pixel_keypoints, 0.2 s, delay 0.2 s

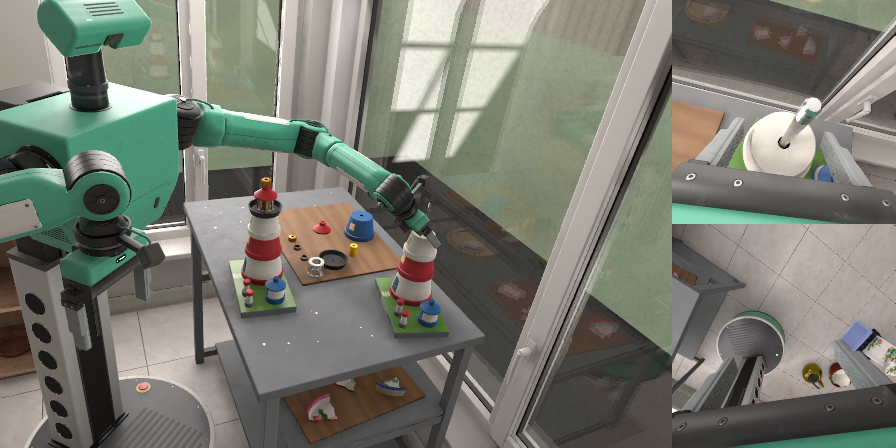R -320 131 749, -11 86 50, -36 43 -83, 110. L 249 30 1450, 51 53 68, 48 48 -74, 87. Base. Camera 945, 11 -86 -50

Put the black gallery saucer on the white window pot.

R270529500 L555471473587526470559492481 B500500500
